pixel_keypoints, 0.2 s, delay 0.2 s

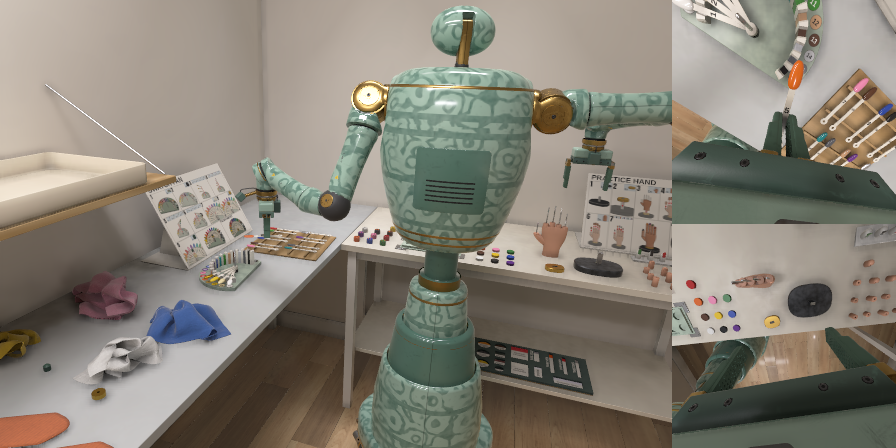R 822 -127 1551, -3 95 32, 97 10 -21, 110. L -228 32 1557, -3 94 33, -12 -33 93, 7. Base. Camera 654, 2 -95 -32

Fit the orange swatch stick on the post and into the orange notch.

R754387500 L397469457398522455400524462 B500500500
